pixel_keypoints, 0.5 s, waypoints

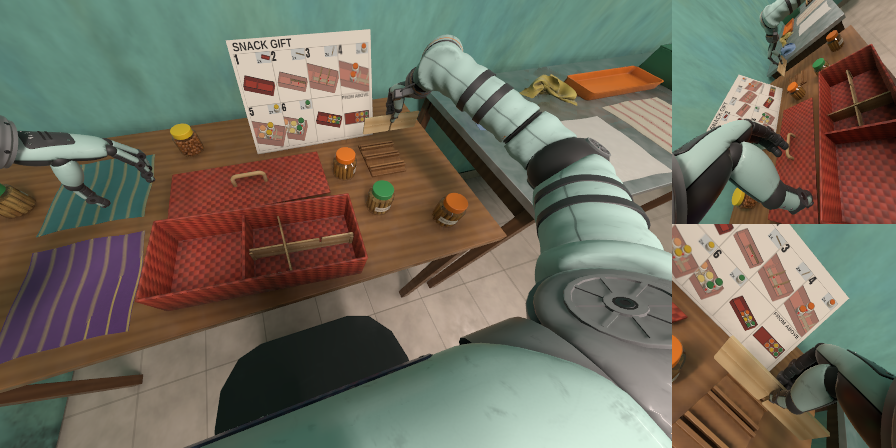R 158 -301 633, -4 51 86, -27 -83 48, 0, tips 13 34 104, 18 45 105, 4 46 105. L -336 -58 357, -4 51 86, -62 66 -42, 56, tips 13 -5 104, 18 -74 105, 3 -73 105. Base. Head -17 52. Camera 543, 4 -51 -86

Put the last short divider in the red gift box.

R540317293533392333526386329t502512496i499491497m500495498 L209342500263469497314423502t500500500i500500500m500500500 B500500500
